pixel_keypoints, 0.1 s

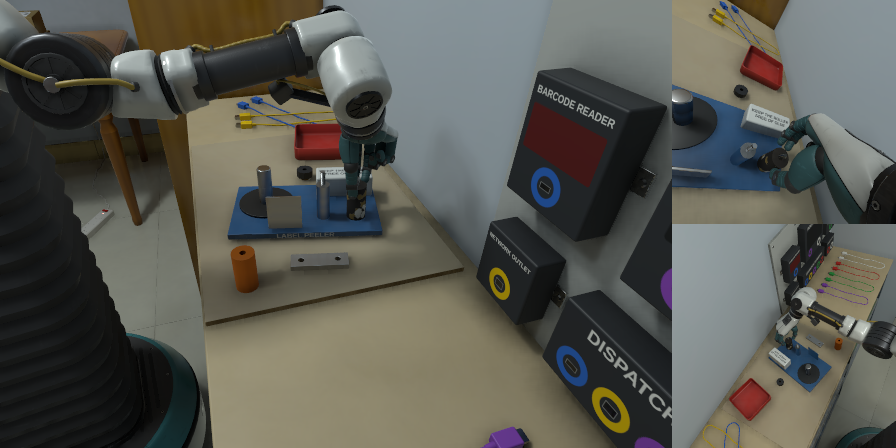R 34 -68 700, -1 81 59, 27 -56 78, 36, tips 15 21 125, 23 73 125, 7 72 125, -10 40 66, -21 39 60. Base. Camera 443, 1 -81 -59

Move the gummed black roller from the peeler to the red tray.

R523338508517455512524433502t500504500i500495500m500495500r500500500l500500500 B500500500
